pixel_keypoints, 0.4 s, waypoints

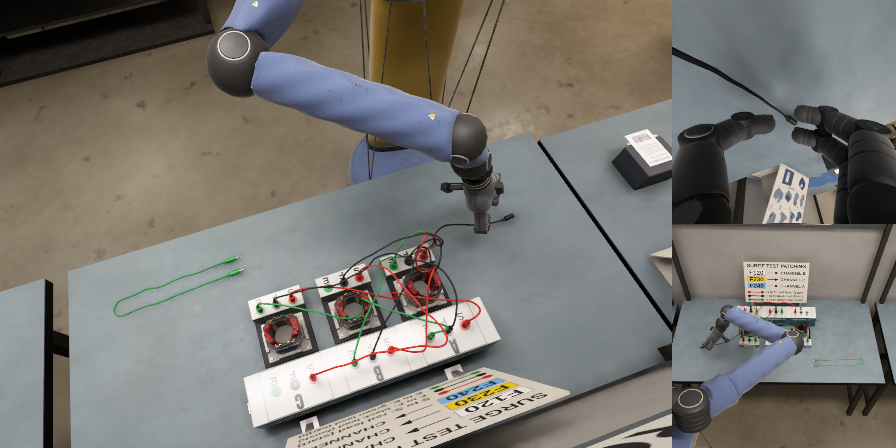R 384 -34 1042, 43 36 83, 23 -93 28, 20, tips 0 -22 158, 15 21 160, -15 21 161. Base. Camera 992, -5 -46 -89

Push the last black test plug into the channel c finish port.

R673450522666494524659470532i500501500m500501500 B500500500
